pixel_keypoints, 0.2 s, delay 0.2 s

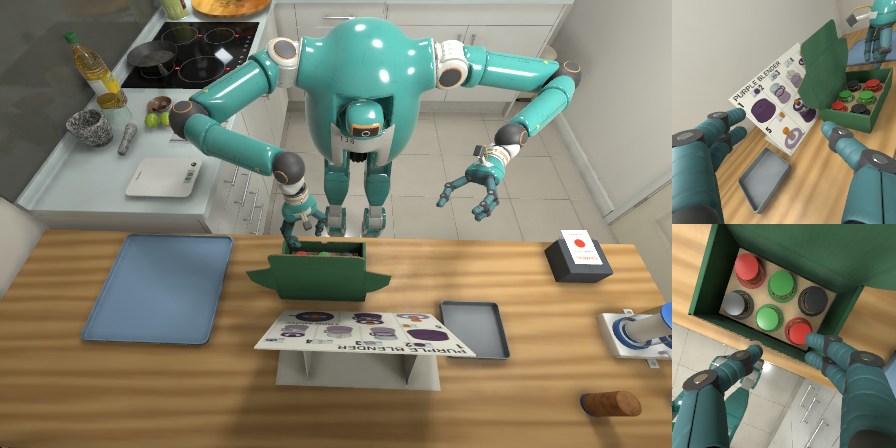R -80 34 841, 10 67 74, -91 36 -21, 47, tips 0 -32 145, 12 31 146, -12 31 146. L 298 -41 734, -63 76 -17, -56 -28 78, 84, tips 0 51 145, 12 -50 146, -12 -50 147. Base. Camera 882, -1 -53 -85

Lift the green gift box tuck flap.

R462471500482509501458525499t500500500i500500500m500500500 L643419501597464503636480495t500500500i500500500m500500501 B500500500
